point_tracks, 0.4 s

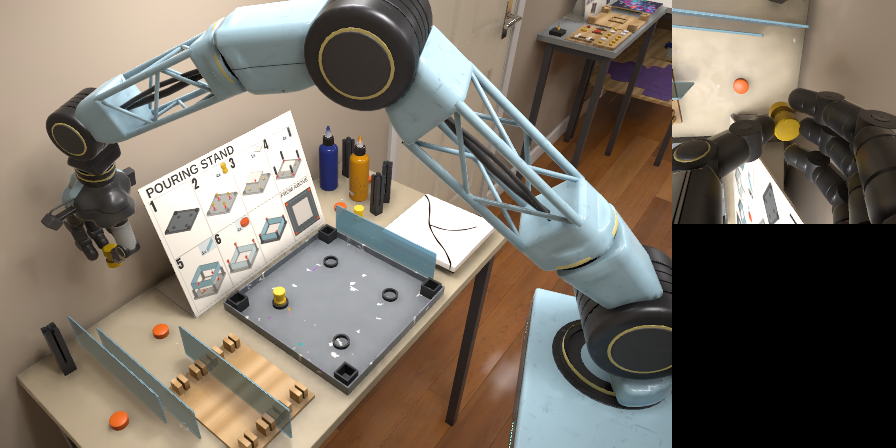R -408 41 1021, -16 67 72, -78 -54 32, 21, tips 0 -20 176, 30 12 176, 0 24 179, -30 12 175. Base. Camera 897, 0 -78 -62
0: (100.7, 199.0, 0.935)
1: (117.0, 251.8, 1.015)
2: (102.5, 239.5, 1.028)
3: (0.000, -0.020, 0.176)
4: (0.030, 0.012, 0.176)
5: (0.000, 0.024, 0.179)
6: (-0.030, 0.012, 0.175)
base: (0.000, 0.000, 0.000)

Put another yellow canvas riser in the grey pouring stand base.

0: (167.6, 188.9, 0.933)
1: (176.3, 240.4, 1.015)
2: (166.6, 232.7, 1.024)
3: (0.000, -0.013, 0.173)
4: (0.030, 0.014, 0.176)
5: (0.000, 0.011, 0.175)
6: (-0.030, 0.012, 0.176)
